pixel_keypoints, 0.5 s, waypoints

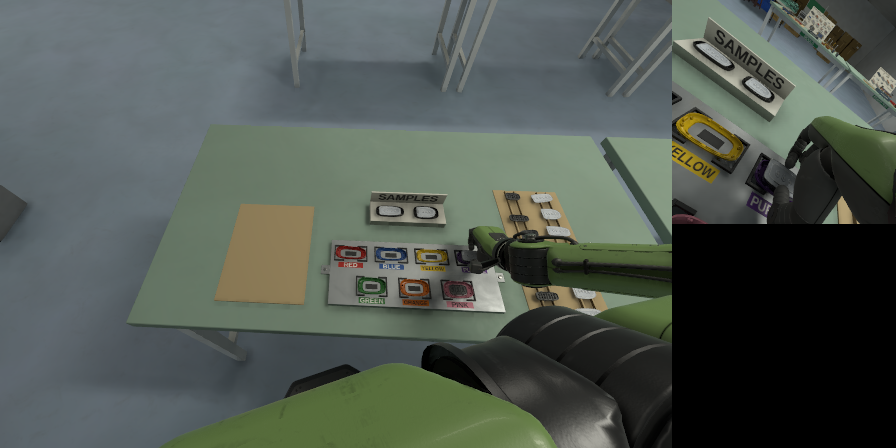R 335 81 716, 5 54 84, 7 -84 53, 13, tips 18 28 106, 18 67 107, 7 44 64, -10 42 58. Base. Camera 665, 0 -54 -84

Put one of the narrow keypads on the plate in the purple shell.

R654512505635554510633544500t499503499i501496499m500500500r500500500
